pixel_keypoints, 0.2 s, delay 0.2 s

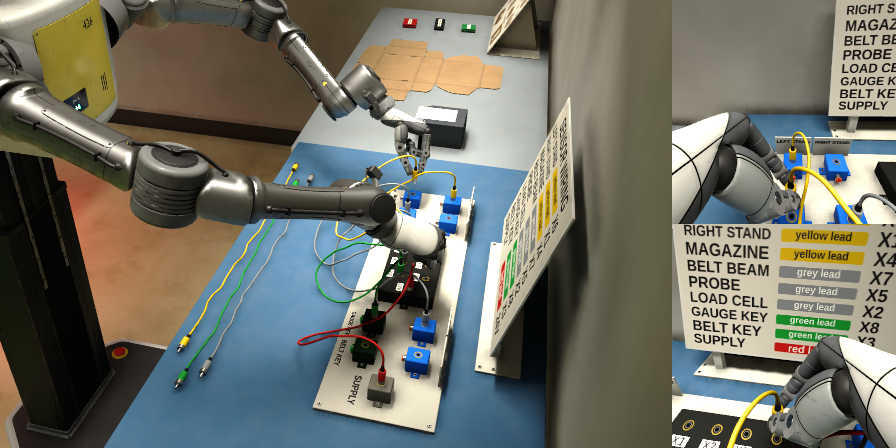R 179 59 1360, 24 44 87, 91 21 -35, 1, tips 17 39 135, 17 63 136, 7 48 71, -11 45 64. L 184 -129 1629, 7 100 5, -99 8 -7, 1, tips 16 -37 135, 17 -62 137, 7 -48 72, -11 -45 63. Base. Camera 926, 1 -82 -57

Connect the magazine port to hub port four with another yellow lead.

R582519507586555506593557508t502507498i501492498m500500500r500501499 L574350506574426507580426506t501492498i501508498m500500499r500500500 B500500500
